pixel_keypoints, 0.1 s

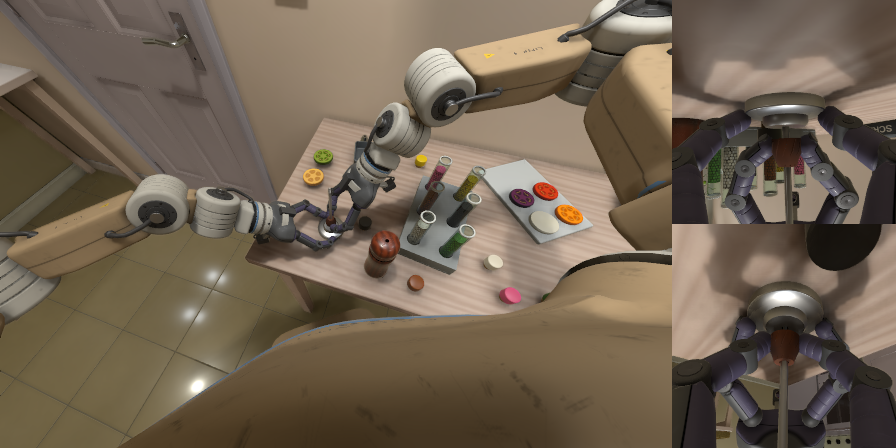R -8 -9 508, -47 57 68, 30 82 -49, 15, tips 0 -16 145, 0 16 146. L -22 7 524, 75 11 65, -30 -83 48, 50, tips 0 34 146, 0 -33 146. Base. Head -18 59. Camera 471, 0 -51 -86

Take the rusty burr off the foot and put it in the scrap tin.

R525428460494480459497491473t500531481i500457470 L443496506486489503493522509t500498500i500502500 B500500500 E500499
